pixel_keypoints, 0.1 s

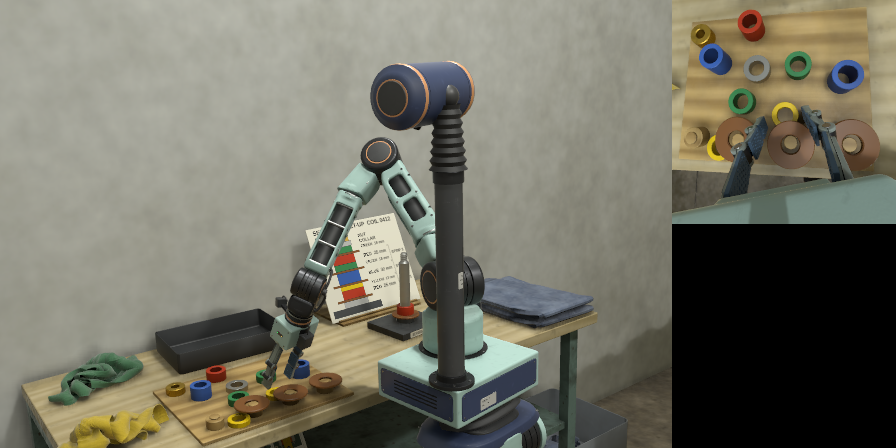R -140 372 1779, -28 83 49, 67 -20 72, 62. Base. Camera 1674, -5 -97 -22

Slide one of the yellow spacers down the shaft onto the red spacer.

R455669500430732500454715500 B500500500
